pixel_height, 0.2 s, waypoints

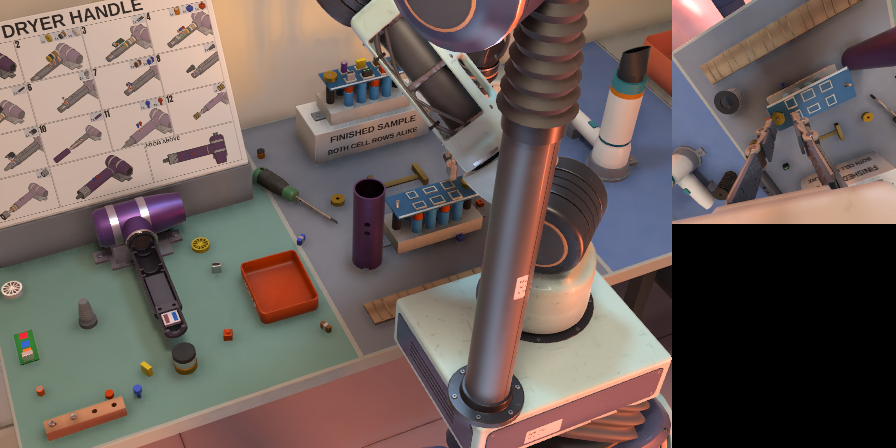R 213 1006 1217, -1 100 0, -98 -1 -20, 30. Base. Camera 1125, 0 68 73, 100 0 0

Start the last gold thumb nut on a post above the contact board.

R451161121500481499500 B500500500
